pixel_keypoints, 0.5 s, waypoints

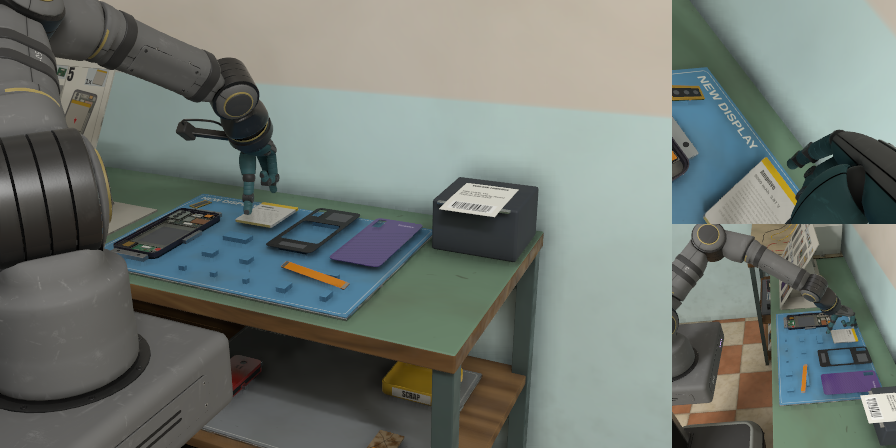R -113 -40 1243, 2 93 36, 32 -35 88, 60, tips 13 -10 103, 13 89 104, 6 37 62. Base. Camera 1278, -3 -93 -36

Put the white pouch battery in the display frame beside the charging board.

R425346507415474508444447507t500500500i500500500m500500500 B500500500
